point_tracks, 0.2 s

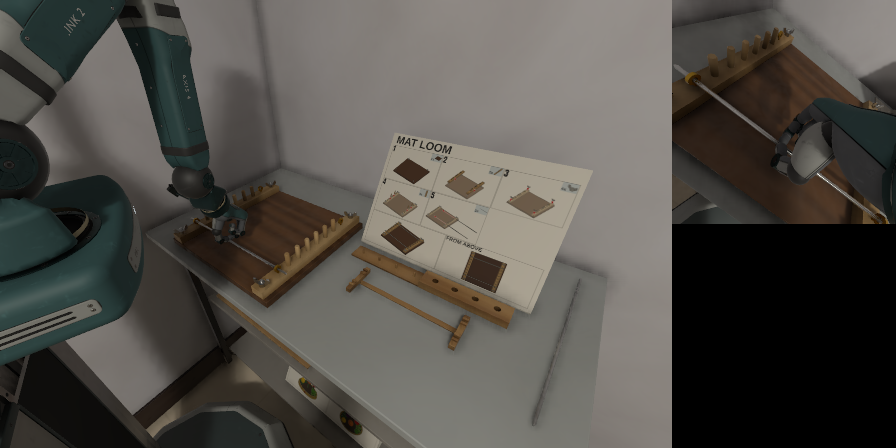R -279 47 801, -23 85 48, 56 -29 77, 0, tips 18 37 107, 19 51 109, 7 45 63. Base. Camera 526, -4 -82 -57
0: (231.7, 200.7, 0.743)
1: (225.6, 242.2, 0.793)
2: (231.9, 239.7, 0.808)
3: (0.018, 0.037, 0.107)
4: (0.019, 0.051, 0.109)
5: (0.007, 0.045, 0.063)
base: (0.000, 0.000, 0.000)

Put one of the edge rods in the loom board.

0: (231.4, 200.8, 0.743)
1: (225.0, 242.3, 0.792)
2: (231.7, 239.7, 0.809)
3: (0.018, 0.033, 0.107)
4: (0.018, 0.055, 0.109)
